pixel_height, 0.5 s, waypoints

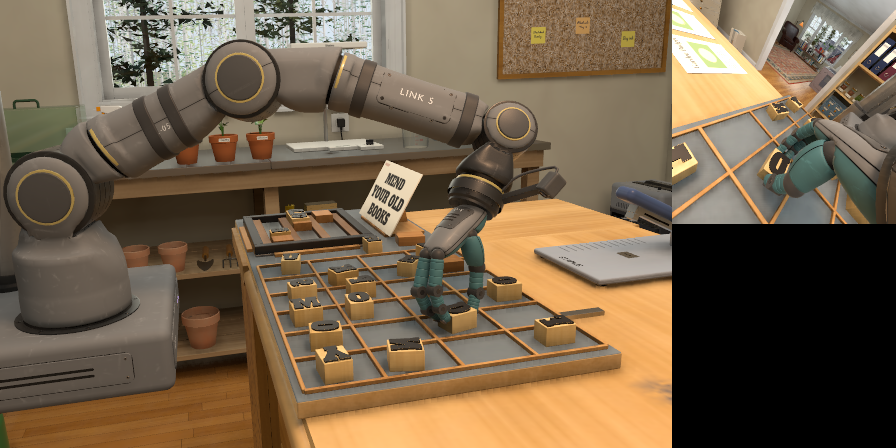R 125 257 646, 9 98 -17, -88 0 -47, 29, tips 13 19 104, 18 60 105, 3 61 105. Base. Camera 297, -1 23 97, 100 4 0

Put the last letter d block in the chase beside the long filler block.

R455266089500497500485t501513497i499492499m500495499
